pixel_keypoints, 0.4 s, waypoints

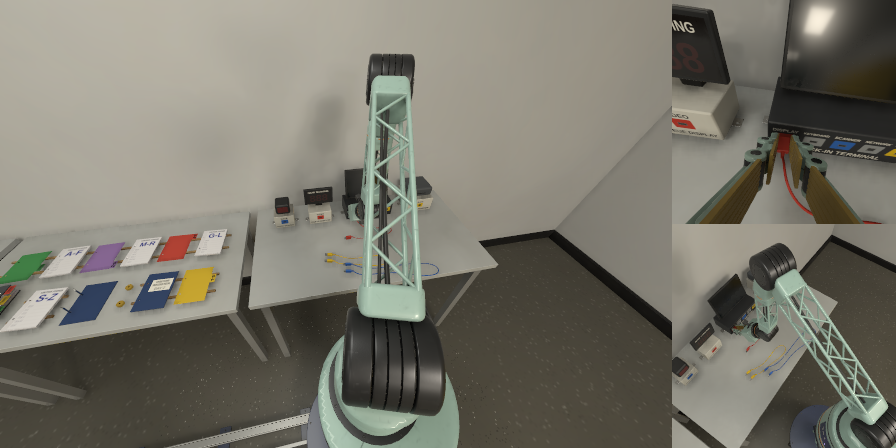R 101 -58 1286, -13 1 99, 98 -13 13, 20. Base. Camera 910, 0 -73 -69

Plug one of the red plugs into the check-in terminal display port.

R521483500512484499521483501 B500500500
